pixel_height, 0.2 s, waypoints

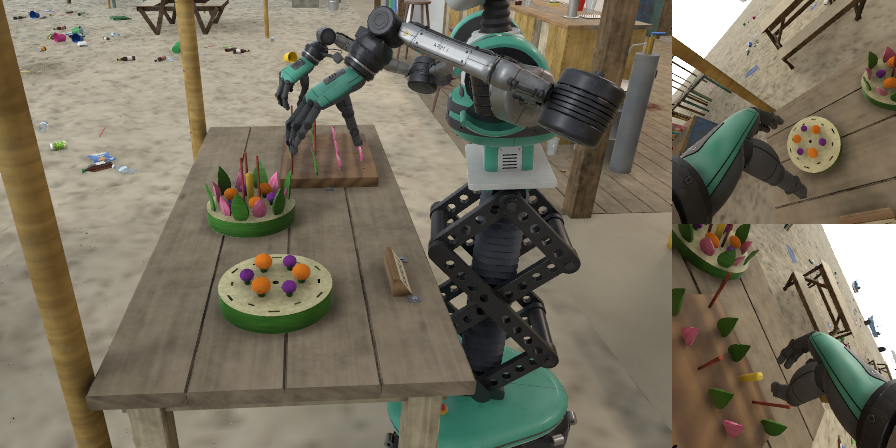R -131 459 1718, -12 98 18, -83 0 -55, 29, tips 15 25 125, 23 69 125, 7 69 125, -10 40 66, -21 39 60. L -18 331 978, 0 100 0, 98 0 18, 96, tips 15 12 123, 21 -106 124, 4 -106 125, -13 -107 122, -28 -104 102. Base. Camera 612, 0 45 89, 100 0 0

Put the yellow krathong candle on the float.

R292114117500500501501t500500500i501500500m500500500r500500500l500500500 L325141281 B500500500
